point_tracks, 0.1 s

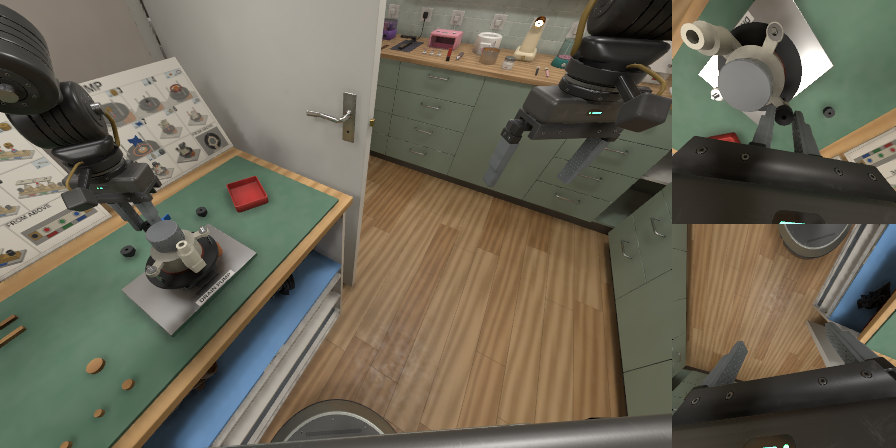R 296 -74 386, 0 67 74, -100 4 -4, 110. L -362 -2 485, 0 67 74, -100 4 -4, 24. Camera 1361, 0 -67 -74
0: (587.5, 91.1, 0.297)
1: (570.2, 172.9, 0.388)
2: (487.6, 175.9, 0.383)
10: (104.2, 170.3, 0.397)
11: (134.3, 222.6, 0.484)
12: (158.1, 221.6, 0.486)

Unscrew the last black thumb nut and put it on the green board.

0: (587.6, 91.2, 0.297)
1: (570.3, 172.9, 0.388)
2: (487.7, 175.9, 0.383)
10: (104.3, 170.3, 0.397)
11: (130.9, 222.0, 0.486)
12: (161.8, 222.1, 0.486)
